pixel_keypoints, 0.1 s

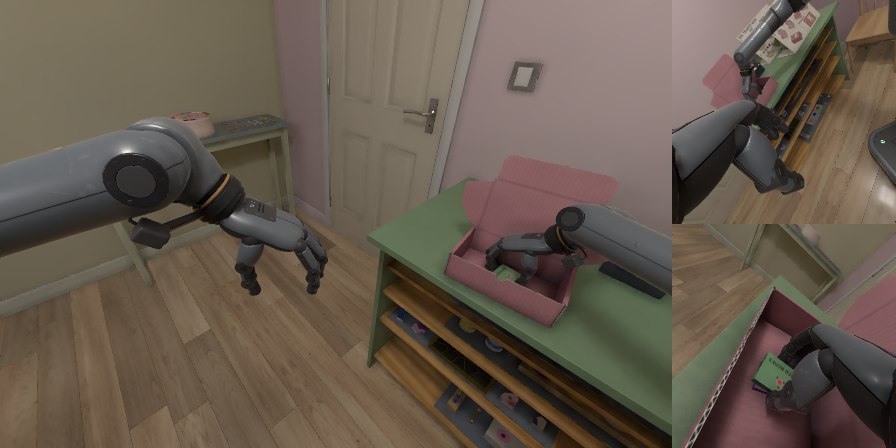R 415 121 680, 0 82 57, -61 -45 65, 46, tips 18 14 124, 26 76 125, 6 76 125, -15 75 121. L -77 86 403, 0 83 56, -99 9 -12, 65, tips 17 -6 124, 27 -88 125, 6 -88 124, -16 -88 121. Base. Camera 1316, 0 -82 -57

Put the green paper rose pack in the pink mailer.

R685512497682584494653559501t500498500i500502500m500502500r500502500 L422477572403586545464566575t500505500i500496500m500496500r500496500 B500500500
